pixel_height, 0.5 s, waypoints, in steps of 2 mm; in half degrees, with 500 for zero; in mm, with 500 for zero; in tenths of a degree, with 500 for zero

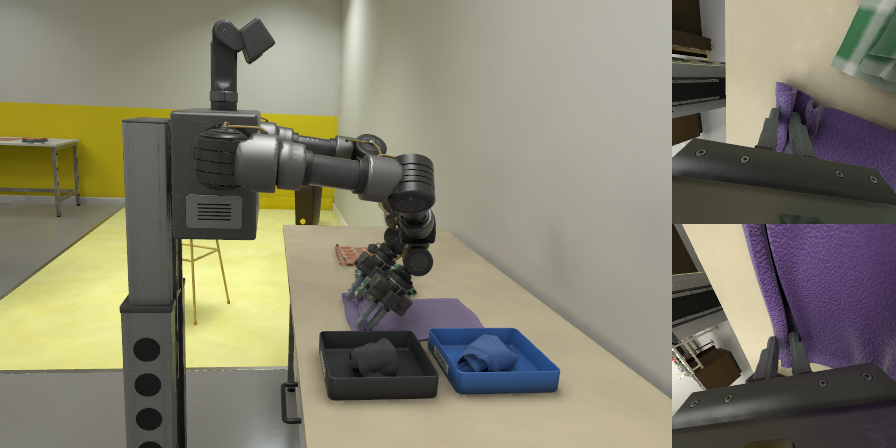R 96 540 1276, -58 81 -6, 81 58 9, 16. L 76 540 1475, -58 81 -6, 81 58 8, 16. Base. Camera 1385, 1 22 98, 100 -5 0

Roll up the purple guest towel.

R365313436502500474512 L354286436503500474513 B500500500
